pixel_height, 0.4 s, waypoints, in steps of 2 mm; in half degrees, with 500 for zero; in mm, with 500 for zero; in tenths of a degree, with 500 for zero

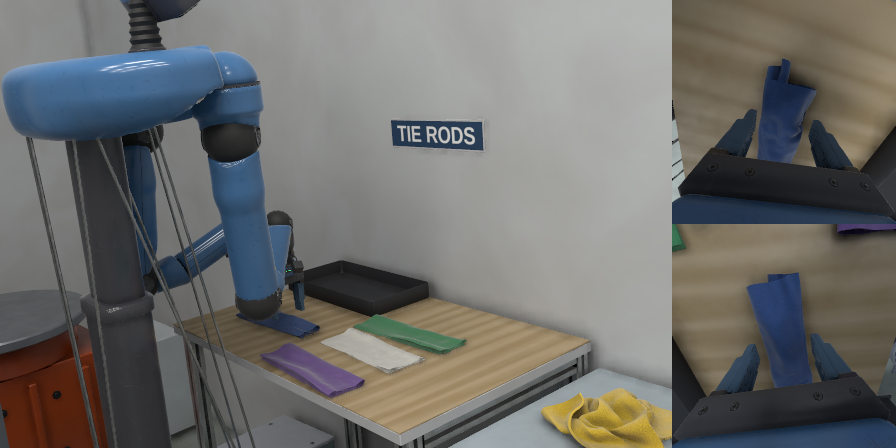R -185 634 1908, 0 100 0, -75 0 -66, 72. L -268 634 2001, 0 100 0, 75 0 67, 74. Base. Camera 1544, -2 22 98, 100 9 0

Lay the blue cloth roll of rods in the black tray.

R287321438500498500510 L259312438500498500508 B500500500
